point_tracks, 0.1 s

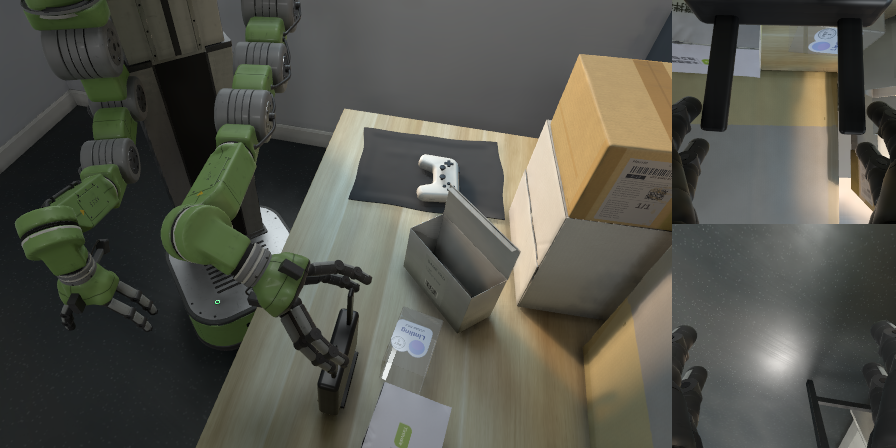R -435 181 889, 0 66 75, 100 1 -2, 126, tips 18 -74 147, 18 74 147, -18 74 147, -18 -74 147. L 16 144 691, 82 52 23, 27 -72 64, 125, tips 18 71 147, 18 -70 147, -18 -71 147, -18 69 147. Camera 823, 0 -67 -75
0: (85.1, 281.0, 0.800)
1: (73.1, 315.6, 0.891)
2: (147.9, 316.9, 0.888)
3: (0.018, -0.074, 0.147)
4: (0.018, 0.074, 0.147)
5: (-0.018, 0.074, 0.147)
6: (-0.018, -0.074, 0.147)
10: (277.6, 279.4, 0.663)
11: (357.3, 280.1, 0.737)
12: (332.2, 362.4, 0.644)
13: (0.018, 0.071, 0.147)
14: (0.018, -0.070, 0.147)
15: (-0.018, -0.071, 0.147)
16: (-0.018, 0.069, 0.147)

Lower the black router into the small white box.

0: (85.1, 281.2, 0.800)
1: (73.1, 315.7, 0.891)
2: (147.9, 317.0, 0.888)
10: (277.6, 279.6, 0.663)
11: (355.6, 285.1, 0.731)
12: (334.4, 356.0, 0.651)
13: (0.018, 0.060, 0.147)
14: (0.018, -0.059, 0.147)
15: (-0.018, -0.060, 0.147)
16: (-0.018, 0.057, 0.147)
